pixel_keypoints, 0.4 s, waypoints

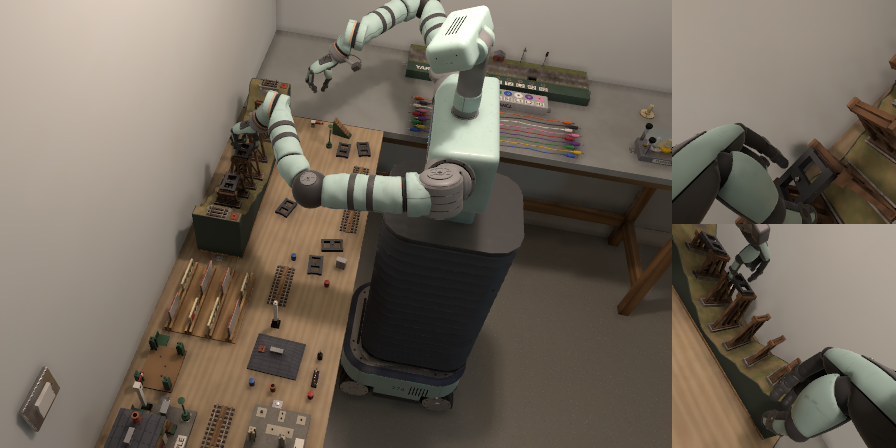R -52 -411 1861, -7 65 76, -99 2 -11, 10, tips 13 28 105, 18 51 105, 4 51 105. L -262 -220 1759, -6 64 77, 98 18 -6, 29, tips 13 -11 105, 13 -68 106, 5 -37 53. Base. Camera 1394, 7 -64 -76

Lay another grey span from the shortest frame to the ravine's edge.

R484246500489297500476297500t500499500i500500500m500500500 L428357471440407473418403472t500506500i500493500m500500509 B500500500
